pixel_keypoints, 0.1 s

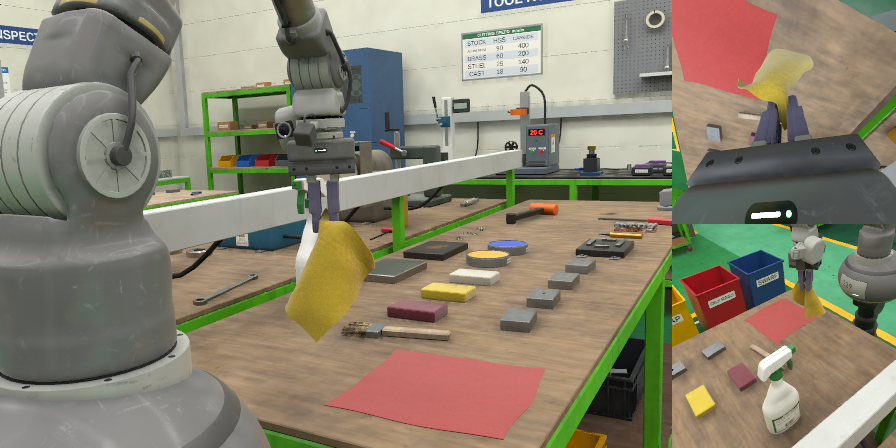R -16 -1 962, 5 99 14, -100 4 4, 14. Camera 1213, -5 -99 -14

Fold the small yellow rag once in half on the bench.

R479372503492494503474495503
